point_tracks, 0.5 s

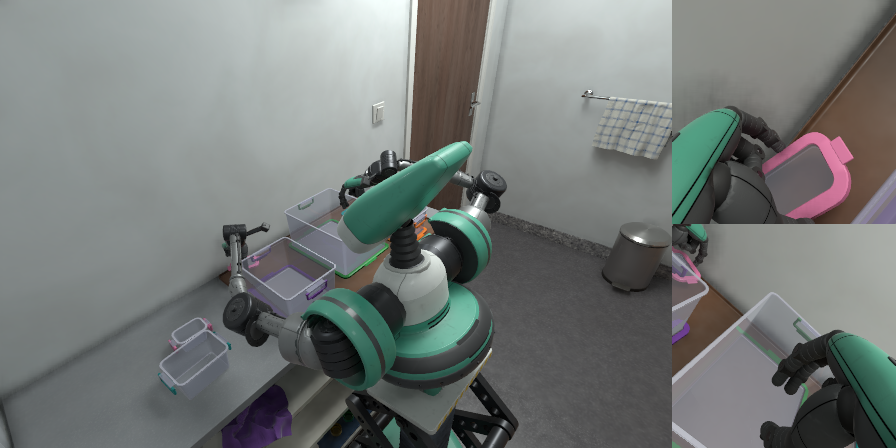R 54 -59 1251, -5 80 60, -82 -38 43, 33, tips 15 22 124, 24 71 125, 7 71 125, -10 40 66, -21 39 60. L -338 137 1332, 6 84 54, 44 46 -77, 46, tips 15 -5 125, 16 -87 126, 6 -45 63, -10 -43 56, -22 -42 51. Base. Camera 866, -6 -84 -54
0: (353.8, 175.1, 1.180)
1: (357.4, 208.7, 1.240)
2: (344.3, 203.1, 1.263)
3: (0.015, 0.022, 0.124)
4: (0.024, 0.071, 0.125)
5: (0.007, 0.071, 0.125)
6: (-0.010, 0.040, 0.066)
7: (-0.021, 0.039, 0.060)
10: (235.7, 233.5, 1.267)
11: (244.8, 265.6, 1.306)
12: (240.3, 255.9, 1.357)
13: (0.015, -0.005, 0.125)
14: (0.016, -0.087, 0.126)
15: (0.006, -0.045, 0.063)
16: (-0.010, -0.043, 0.056)
17: (-0.022, -0.042, 0.051)
base: (0.000, 0.000, 0.000)

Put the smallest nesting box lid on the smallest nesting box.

0: (353.9, 175.1, 1.180)
1: (357.5, 208.7, 1.240)
2: (344.4, 203.1, 1.263)
3: (0.015, 0.023, 0.124)
10: (235.8, 233.4, 1.268)
11: (244.4, 264.4, 1.313)
12: (240.9, 256.9, 1.352)
13: (0.015, -0.016, 0.125)
14: (0.016, -0.077, 0.126)
16: (-0.010, -0.044, 0.055)
base: (-0.009, 0.055, 0.002)
